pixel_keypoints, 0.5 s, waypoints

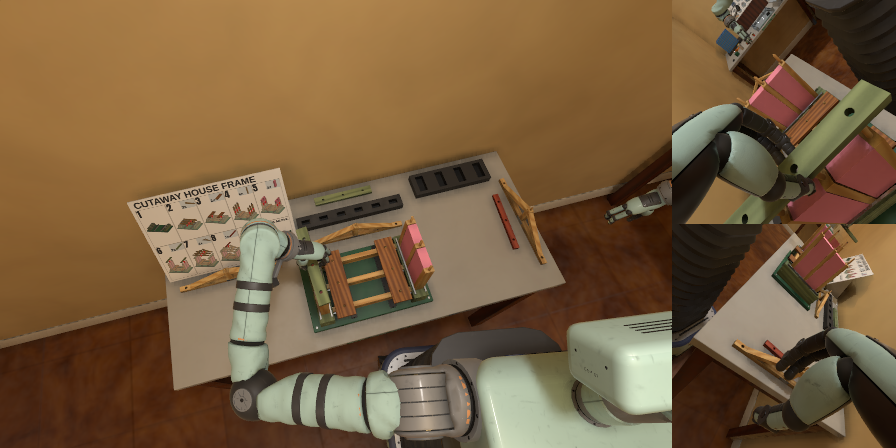R 791 -13 1074, 2 42 91, -100 7 -1, 41, tips 13 12 105, 17 66 105, 4 66 105. L -51 96 932, 2 42 91, -97 23 -9, 23, tips 14 -16 106, 18 -52 104, 3 -51 103. Base. Camera 1175, -2 -42 -91

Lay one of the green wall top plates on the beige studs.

R812461500793490500769493500t500500500i500500500m500500500 L483525511474559505486556506t500488498i500507498m500505498 B500500499
